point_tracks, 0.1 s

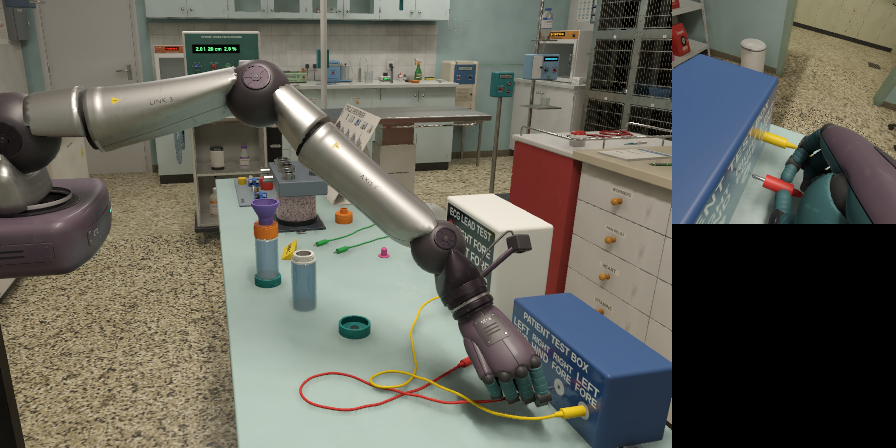R 263 233 753, 42 84 35, 19 30 -93, 1, tips 17 34 106, 18 56 108, 6 45 63, -10 43 57, -22 42 52. Base. Camera 486, 0 -95 -31
0: (503.6, 327.5, 0.710)
1: (527.3, 391.8, 0.763)
2: (535.4, 401.2, 0.743)
3: (0.017, 0.034, 0.106)
4: (0.018, 0.056, 0.108)
5: (0.006, 0.045, 0.063)
6: (-0.010, 0.043, 0.057)
7: (-0.022, 0.042, 0.052)
base: (0.000, 0.000, 0.000)

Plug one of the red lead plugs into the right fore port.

0: (512.1, 325.5, 0.712)
1: (534.3, 390.4, 0.764)
2: (542.1, 399.3, 0.745)
3: (0.017, 0.039, 0.104)
4: (0.020, 0.049, 0.104)
5: (0.007, 0.044, 0.063)
6: (-0.011, 0.043, 0.057)
7: (-0.021, 0.042, 0.052)
